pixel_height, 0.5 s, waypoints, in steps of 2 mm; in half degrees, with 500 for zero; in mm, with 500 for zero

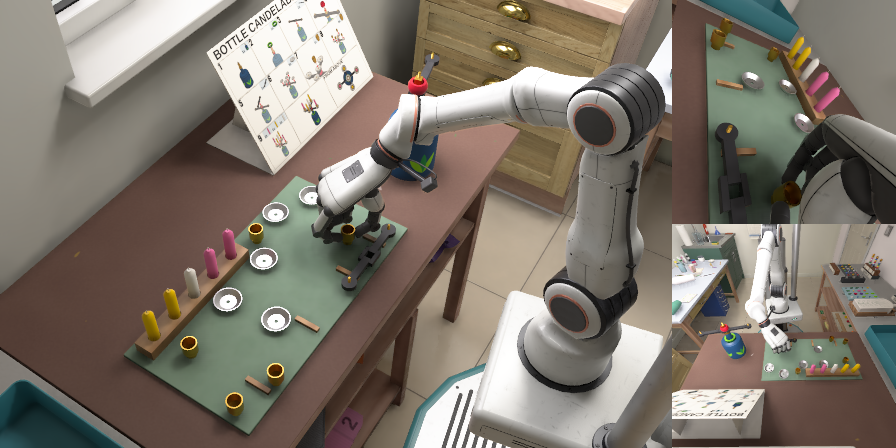R 32 1133 966, 0 100 0, -95 0 -31, 10, tips 24 43 154, 25 87 157, 9 61 95, -14 58 85, -30 58 76. Camera 1934, 1 75 66, 100 -1 0

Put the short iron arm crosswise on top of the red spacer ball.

R339229406500500500490t501503499i501496498m500502496r499503497l500501496
